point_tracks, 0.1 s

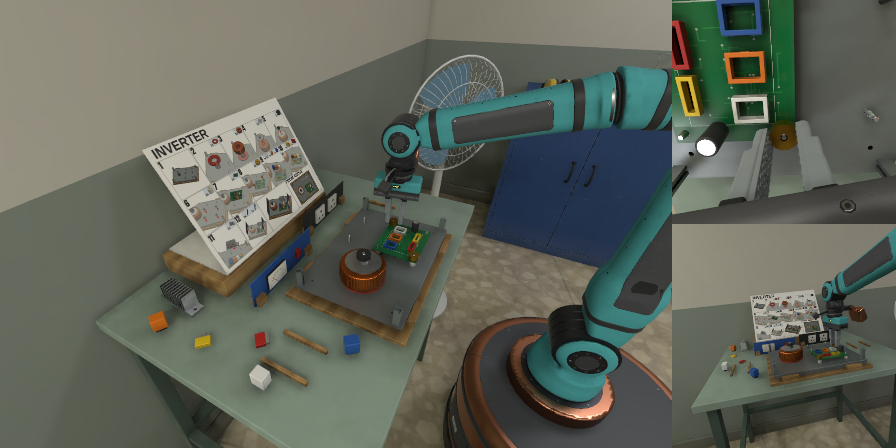R 154 -16 878, 1 82 58, -95 -17 25, 22. Base. Camera 1385, -1 -82 -58
0: (397.8, 176.2, 0.809)
1: (401.2, 218.4, 0.873)
2: (385.3, 215.7, 0.884)
base: (0.000, 0.000, 0.000)

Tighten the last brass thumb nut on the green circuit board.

0: (397.8, 175.9, 0.808)
1: (398.7, 218.7, 0.870)
2: (388.0, 214.9, 0.886)
